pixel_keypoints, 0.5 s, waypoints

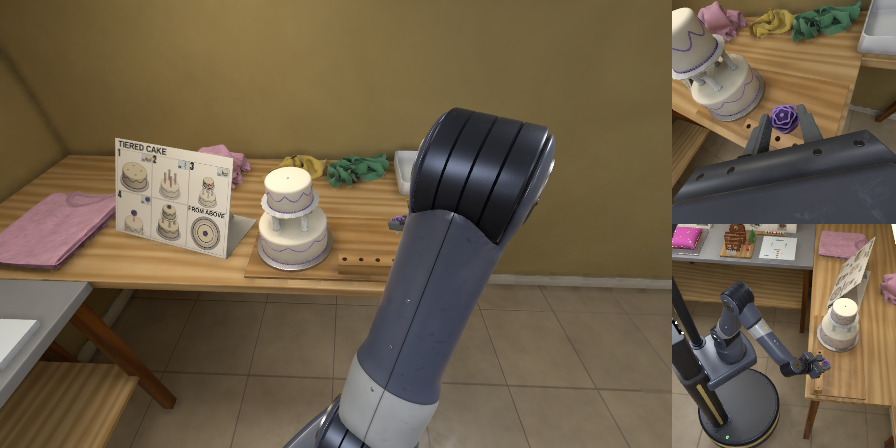R 162 -5 770, -44 -1 90, 84 -36 40, 38. Base. Camera 693, 0 -75 -66

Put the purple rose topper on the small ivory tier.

R523422468490437474506428470 B500500500
